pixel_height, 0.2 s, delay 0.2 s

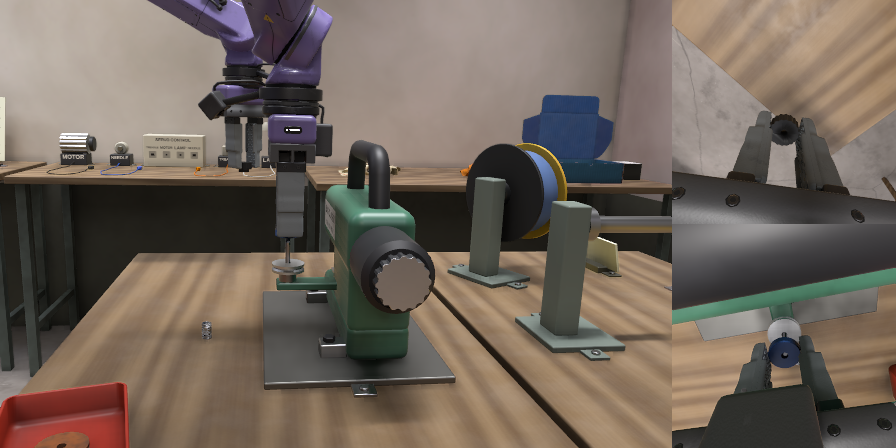R -51 127 650, 0 100 0, 13 0 -99, 29. L -154 86 978, 0 100 0, -75 0 -67, 25. Base. Camera 262, 1 19 98, 100 -3 0

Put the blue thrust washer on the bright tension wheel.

R288249103500500500490 L243160176500500500475 B500500500
